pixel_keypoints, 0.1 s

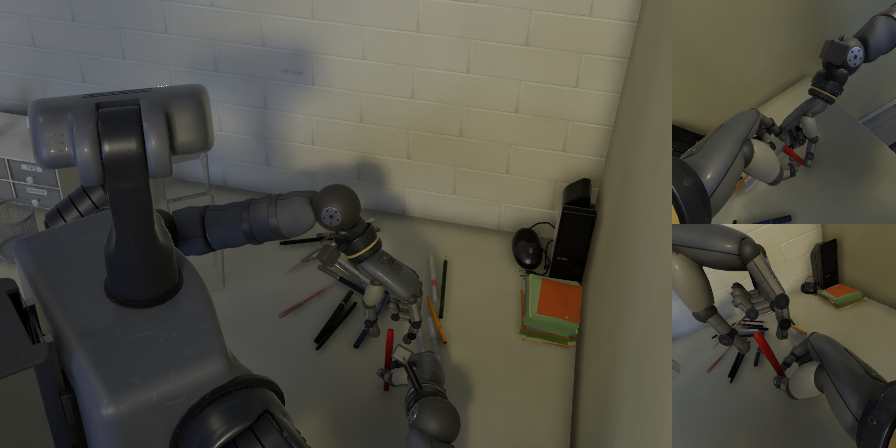R 85 238 1539, -60 10 79, 68 -45 58, 0, tips 16 37 124, 16 58 125, 6 45 63, -10 43 55, -22 42 51. L 87 172 1492, -5 88 47, -96 -18 24, 21, tips 15 -21 124, 15 -72 125, 7 -43 74, -10 -40 66, -22 -39 59. Camera 1190, 1 -78 -62

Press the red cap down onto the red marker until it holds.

R602719501547722501555712501t501511496i501490496m500500501r500500500l500500500 L556572494537665495562673495t500500500i500500500m500500499r500500500l500500500
